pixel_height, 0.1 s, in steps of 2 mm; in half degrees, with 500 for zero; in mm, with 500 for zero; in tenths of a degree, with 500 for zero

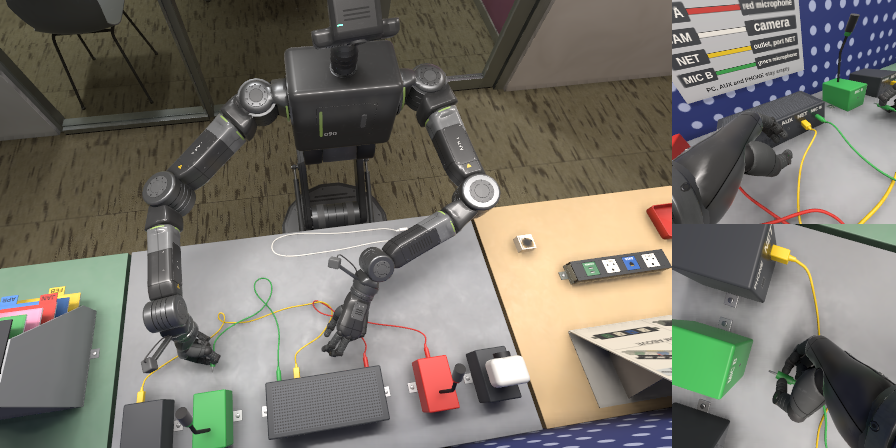R -286 1000 102, 71 63 -31, -67 74 -3, 1, tips 19 35 107, 19 56 108, 7 45 63, -10 43 56, -22 42 50. L -2 959 165, -50 84 -22, 2 26 96, 23, tips 17 -47 122, 21 -85 126, 3 -85 125, -9 -33 67, -19 -34 60. Base. Camera 1851, 2 90 44, 100 -2 0

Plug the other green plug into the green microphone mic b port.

R216361425500500500499t501505498i501495498m500499500r500500500l500500500 L328333446500500500499t500500500i500500501m500499500r500501500l500500500
